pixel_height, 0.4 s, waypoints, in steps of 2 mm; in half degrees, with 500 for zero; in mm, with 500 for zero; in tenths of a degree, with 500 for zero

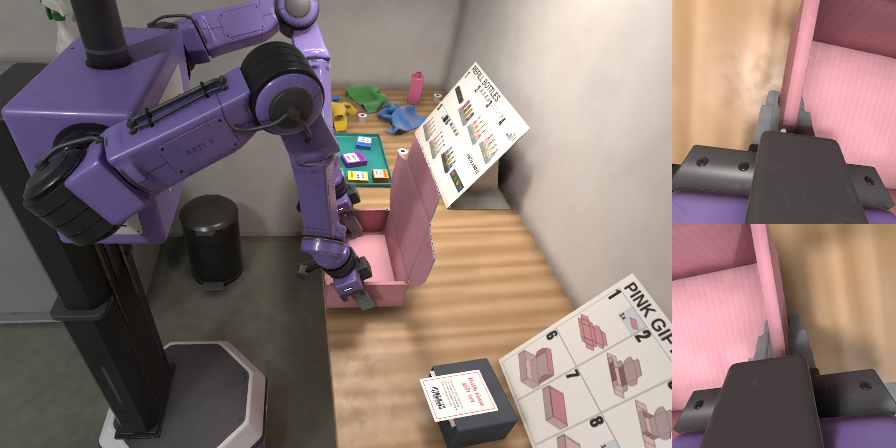R 118 750 606, 49 87 4, 8 0 -100, 13. L 103 751 846, 47 88 4, 8 0 -100, 13. Base. Camera 1632, 5 66 75, 100 -7 0

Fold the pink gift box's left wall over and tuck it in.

R377299438501501501491 L366226438499501501491 B500500500
